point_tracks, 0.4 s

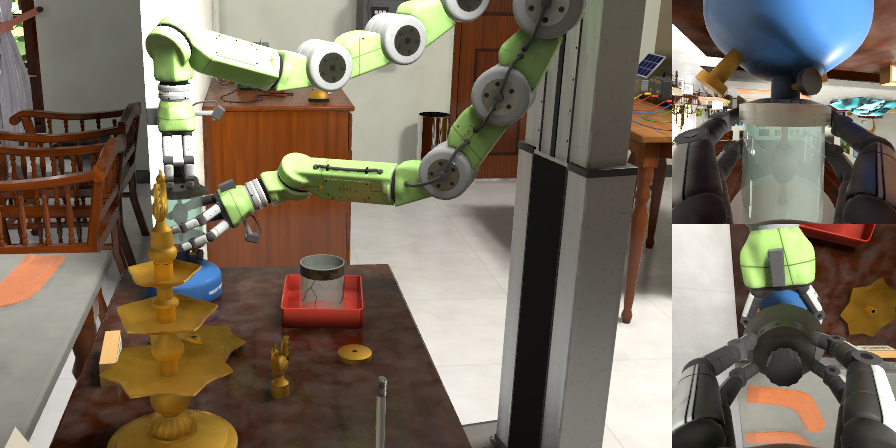R -299 -88 1561, -1 95 30, 20 30 -93, 56, tips 19 -36 146, 18 36 146, -18 38 146, -18 -37 146. L -304 11 1592, -90 41 -11, 25 30 -92, 87, tips 18 52 147, 18 -51 147, -18 -44 147, -18 44 147. Base. Camera 633, 1 -95 -30
0: (174.9, 113.9, 1.525)
1: (177.7, 171.8, 1.597)
2: (178.6, 181.5, 1.526)
3: (0.019, -0.036, 0.146)
4: (0.018, 0.036, 0.146)
5: (-0.018, 0.038, 0.146)
6: (-0.018, -0.037, 0.146)
10: (234.9, 203.1, 1.605)
11: (180.4, 237.4, 1.543)
12: (176.3, 220.4, 1.641)
13: (0.018, 0.052, 0.147)
14: (0.018, -0.051, 0.147)
15: (-0.018, -0.044, 0.147)
16: (-0.018, 0.044, 0.147)
base: (0.000, 0.000, 0.000)

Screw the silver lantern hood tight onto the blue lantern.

0: (174.2, 114.1, 1.524)
1: (190.2, 173.9, 1.582)
2: (164.1, 179.7, 1.539)
3: (0.018, -0.009, 0.138)
4: (0.018, -0.002, 0.132)
5: (-0.018, -0.003, 0.132)
6: (-0.018, 0.002, 0.132)
10: (235.6, 203.2, 1.606)
11: (180.8, 236.1, 1.551)
12: (177.2, 221.6, 1.635)
13: (0.018, 0.037, 0.147)
14: (0.018, -0.025, 0.145)
15: (-0.018, -0.022, 0.144)
16: (-0.018, 0.020, 0.143)
